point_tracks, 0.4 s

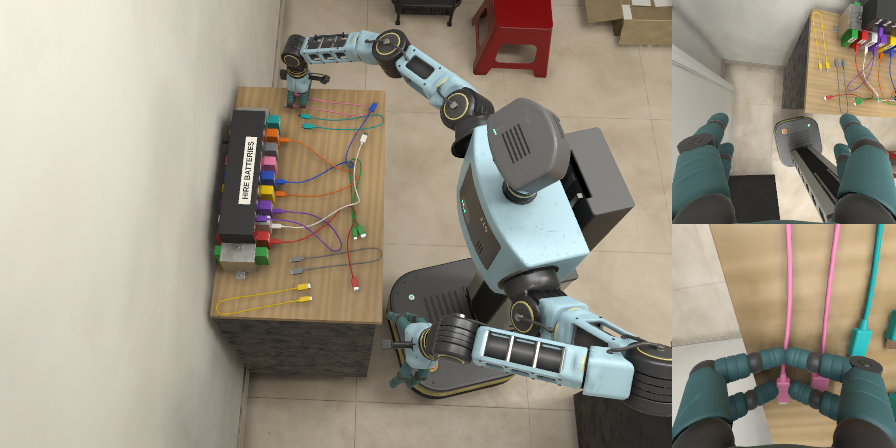R -106 -380 1954, 1 40 92, -17 90 -39, 0, tips 19 -6 108, 19 7 108, -19 11 108, -19 -13 107. L 131 249 1287, -32 25 92, -1 -97 26, 112, tips 19 66 131, 19 -66 131, -19 -66 131, -19 66 131. Base. Camera 2435, -1 -40 -92
0: (297.2, 73.0, 1.844)
1: (300.5, 94.5, 1.958)
2: (299.2, 100.0, 1.950)
3: (0.019, -0.006, 0.108)
4: (0.019, 0.007, 0.108)
5: (-0.019, 0.011, 0.108)
6: (-0.019, -0.013, 0.107)
10: (427.7, 343.6, 1.177)
11: (399.3, 315.0, 1.304)
12: (401.9, 382.2, 1.270)
13: (0.019, 0.066, 0.131)
14: (0.019, -0.066, 0.131)
15: (-0.019, -0.066, 0.131)
16: (-0.019, 0.066, 0.131)
base: (0.000, 0.000, 0.000)

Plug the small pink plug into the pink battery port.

0: (297.5, 68.7, 1.826)
1: (300.7, 90.7, 1.940)
2: (299.4, 96.2, 1.932)
3: (0.019, -0.001, 0.105)
4: (0.019, -0.001, 0.103)
5: (-0.019, 0.004, 0.103)
6: (-0.019, -0.006, 0.103)
10: (428.5, 344.0, 1.177)
11: (400.0, 315.3, 1.304)
12: (402.5, 382.5, 1.270)
